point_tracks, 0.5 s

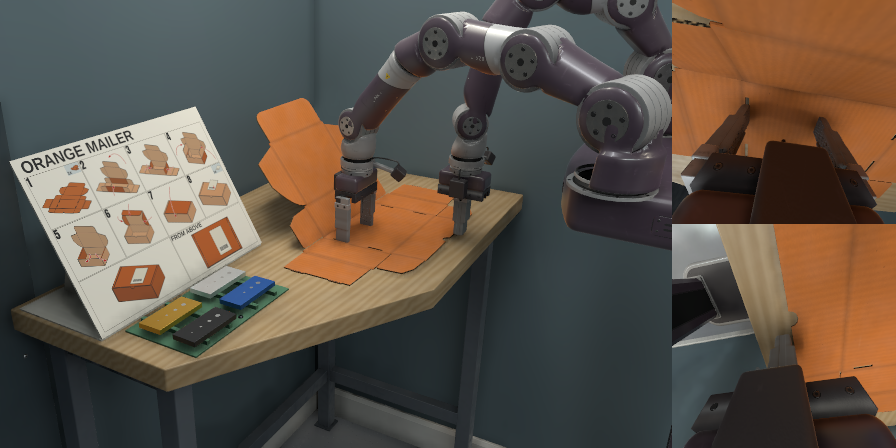R 257 7 1437, -2 92 38, -87 -21 45, 0. L 40 7 1456, -2 92 39, 50 -33 80, 93. Base. Camera 582, 1 -92 -39
0: (464.5, 171.3, 1.391)
1: (463.8, 227.4, 1.432)
2: (454.7, 225.4, 1.441)
10: (356.1, 172.0, 1.409)
11: (366.8, 217.7, 1.501)
12: (340.8, 235.5, 1.410)
base: (0.000, 0.000, 0.000)

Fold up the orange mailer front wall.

0: (463.7, 179.6, 1.399)
1: (463.3, 235.3, 1.441)
2: (454.0, 233.2, 1.450)
10: (356.9, 177.4, 1.415)
11: (367.2, 223.6, 1.505)
12: (341.0, 240.6, 1.413)
